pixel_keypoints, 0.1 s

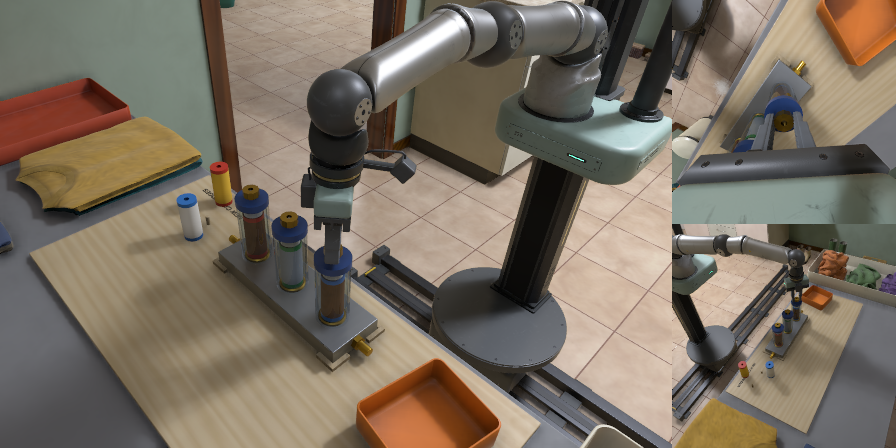R -4 34 758, -4 80 60, -7 60 -80, 25. Base. Camera 688, 1 -78 -63

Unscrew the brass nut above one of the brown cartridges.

R499430501491524494501547507 B500500500
